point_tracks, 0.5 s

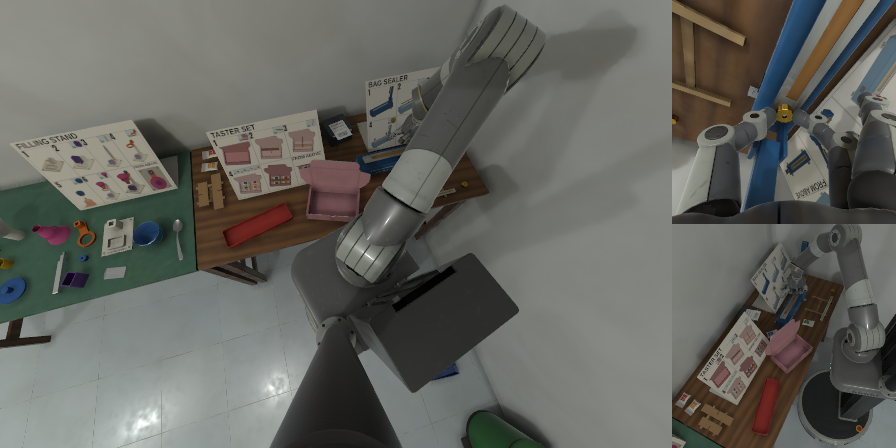R 343 -352 1005, 17 23 96, -62 -73 29, 20, tips 0 -22 175, 30 100 174, 0 21 177, -30 100 174. Camera 912, 0 -36 -93
0: (416.3, 127.3, 0.890)
1: (414.7, 147.3, 0.999)
2: (408.3, 141.7, 1.011)
3: (0.000, -0.022, 0.175)
4: (0.030, 0.100, 0.174)
5: (0.000, 0.021, 0.177)
6: (-0.030, 0.100, 0.174)

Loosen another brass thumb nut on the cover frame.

0: (415.8, 127.0, 0.890)
1: (414.6, 148.1, 0.998)
2: (408.2, 141.3, 1.012)
3: (0.000, -0.024, 0.175)
4: (0.030, 0.103, 0.173)
5: (0.000, 0.024, 0.178)
6: (-0.030, 0.102, 0.173)
